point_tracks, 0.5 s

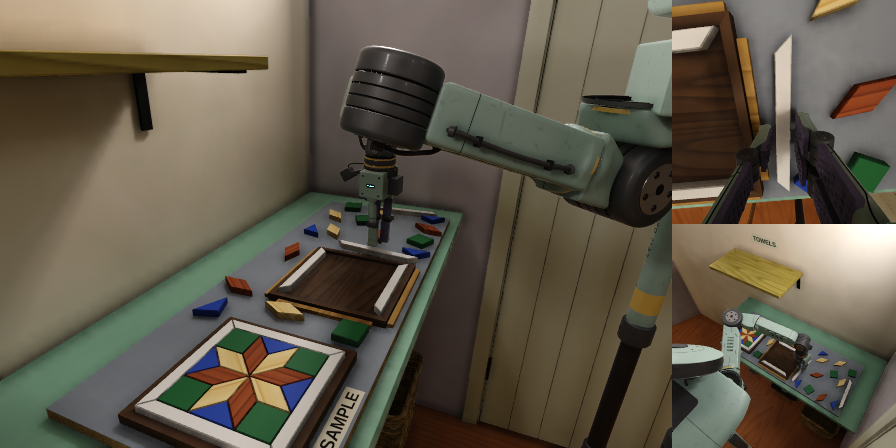R 86 24 897, -1 93 37, 48 -32 82, 22. Base. Camera 1164, 2 -93 -37
0: (378.0, 180.2, 0.853)
1: (371.1, 237.7, 0.880)
2: (379.0, 231.0, 0.914)
base: (0.000, 0.000, 0.000)

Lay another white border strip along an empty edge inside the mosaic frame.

0: (362.9, 180.6, 0.870)
1: (356.7, 237.1, 0.896)
2: (364.8, 230.6, 0.931)
